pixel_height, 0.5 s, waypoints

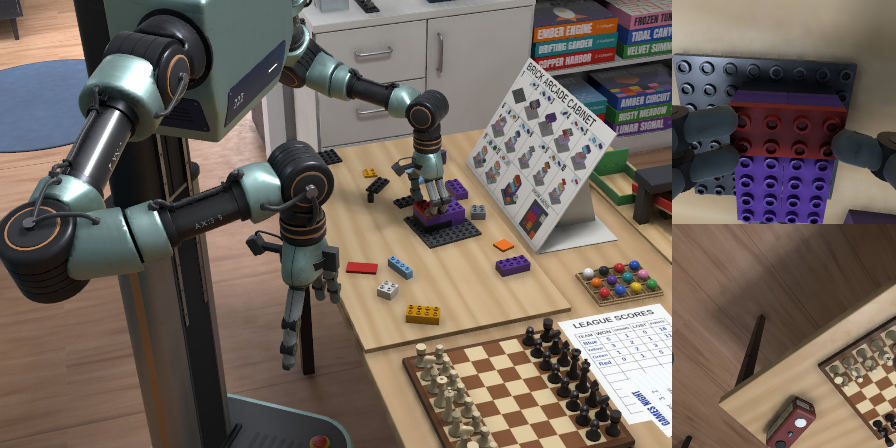R -64 782 967, 0 100 0, 34 0 94, 126, tips 0 -75 146, 12 74 147, -12 74 147. L 162 1043 1681, 1 100 -1, -39 1 92, 48, tips 0 34 131, 12 -31 131, -12 -31 131. Base. Camera 1107, -2 54 84, 100 3 0

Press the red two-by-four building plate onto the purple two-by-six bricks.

R308323325500500500500 L426203073500500500505t500502503i500497503m500498503 B500500500
